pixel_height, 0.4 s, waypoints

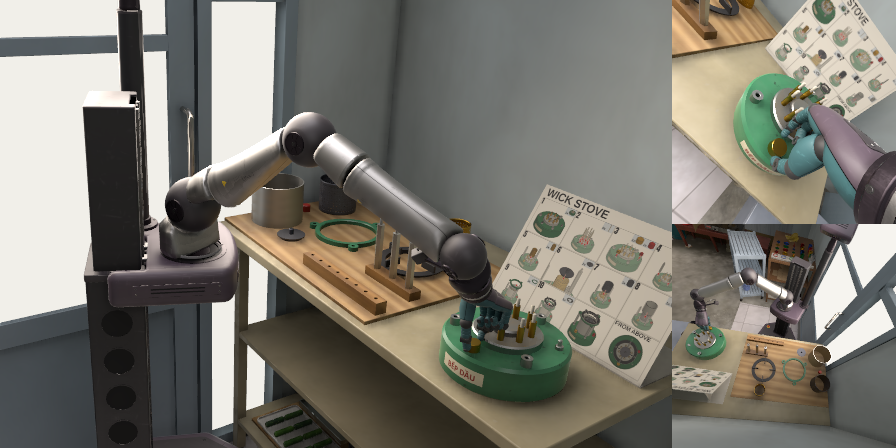R 301 683 1179, 0 100 -1, 65 1 76, 21, tips 15 21 124, 15 71 125, 6 44 74, -10 40 66, -22 38 59. Base. Camera 776, 2 37 93, 100 -6 0

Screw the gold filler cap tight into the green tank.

R472342086501443500501t500500500i500502501m500500499r500500500l501500499 B500500500
